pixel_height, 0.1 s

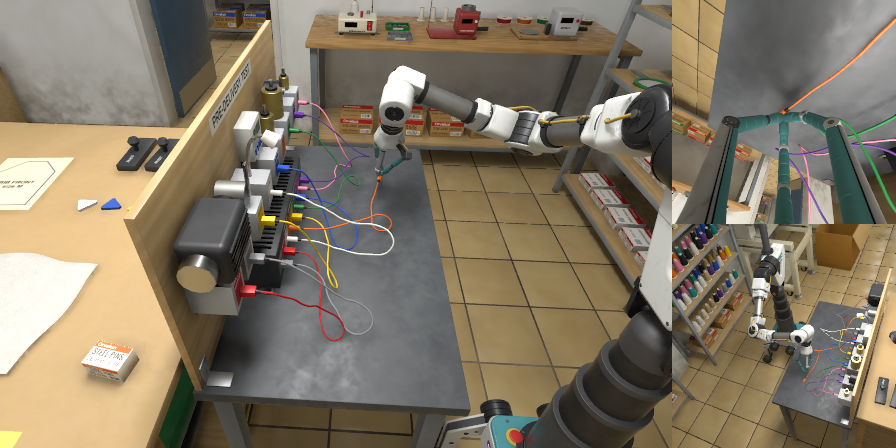R 148 679 1063, -1 92 39, -100 -1 0, 0, tips 0 -6 200, 4 2 200, -5 3 200. Base. Camera 740, 0 64 77, 100 -1 0

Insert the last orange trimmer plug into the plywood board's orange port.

R380169061500505500500t500498499i500500498m501500498
